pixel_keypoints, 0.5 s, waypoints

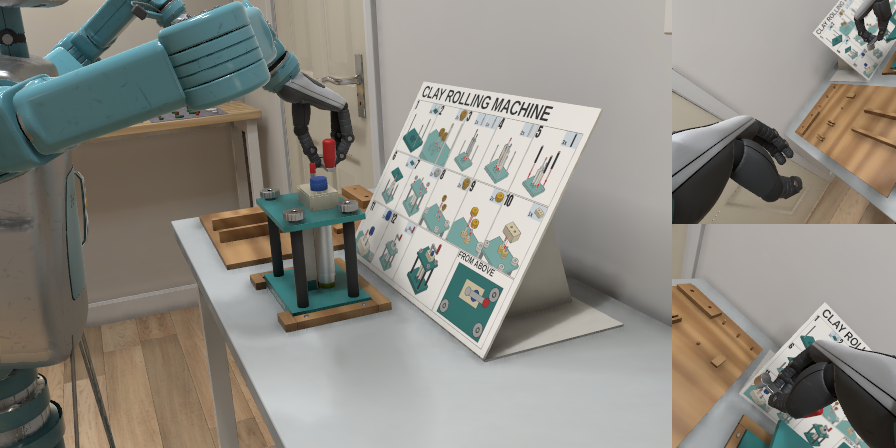R -18 -101 1096, 8 95 30, 94 -17 28, 6, tips 16 35 124, 21 57 126, 5 56 126. L -252 -284 1435, 8 95 29, -99 9 -4, 27, tips 15 -26 124, 24 -68 125, 7 -68 125. Base. Camera 393, -8 -95 -29

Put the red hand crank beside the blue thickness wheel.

R474236382474372386488369385t502521492i499487494m500492496 L366196500361289500387286500t500501500i500500500m500500500 B500500500
